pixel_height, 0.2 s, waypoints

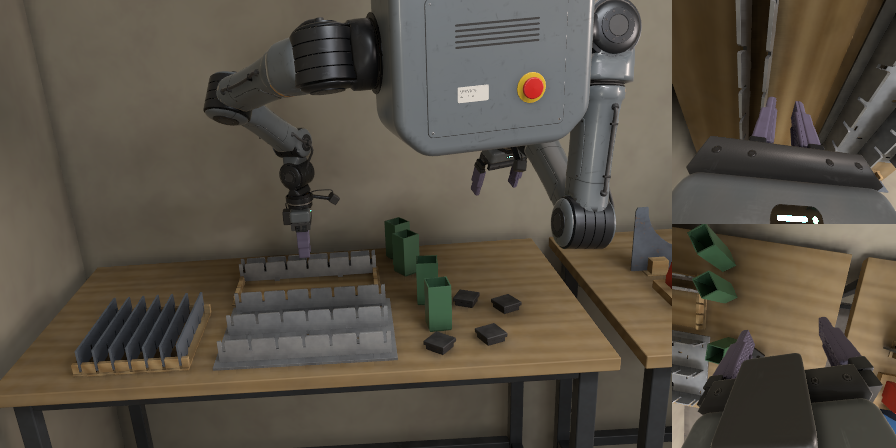R 354 490 1545, -12 90 42, 95 -2 32, 94. L -131 641 1575, 0 100 0, -1 0 -100, 24. Base. Camera 742, -3 34 94, 100 8 0

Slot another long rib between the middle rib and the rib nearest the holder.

R494184252500500500500 L305250089500500500500 B500500500
